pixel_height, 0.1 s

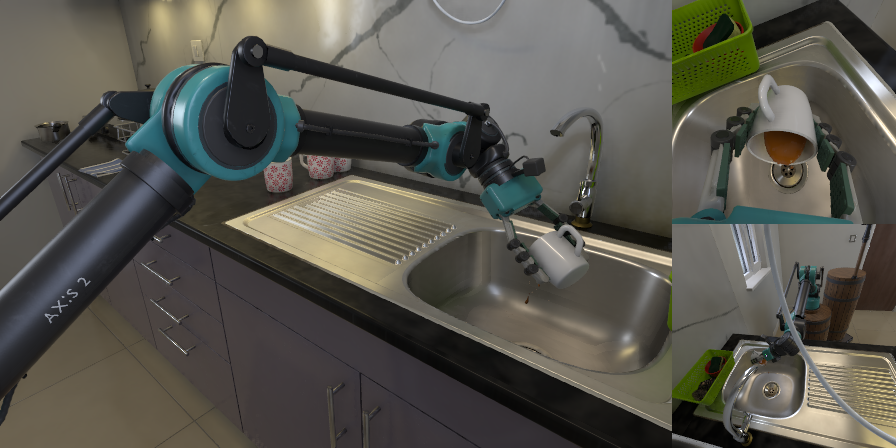R 343 365 625, 43 68 -60, -91 31 -29, 65. Camera 441, -2 41 91, 100 5 0

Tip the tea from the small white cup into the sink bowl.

R557257082485492492490
